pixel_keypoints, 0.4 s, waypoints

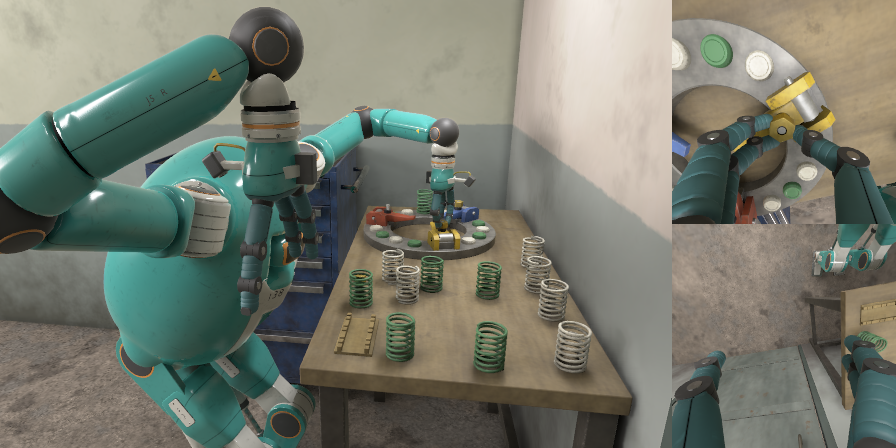R -63 51 547, 2 95 31, 30 -31 90, 126, tips 0 -75 146, 12 74 147, -12 74 147. L 277 -6 1293, 3 95 32, -52 28 -81, 14, tips 0 16 144, 12 -20 146, -12 -11 145. Base. Camera 1287, -2 -95 -31

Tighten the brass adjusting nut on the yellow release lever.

R437409500 L605428500600495509606493492t500471483i500528487m500520489 B500500500
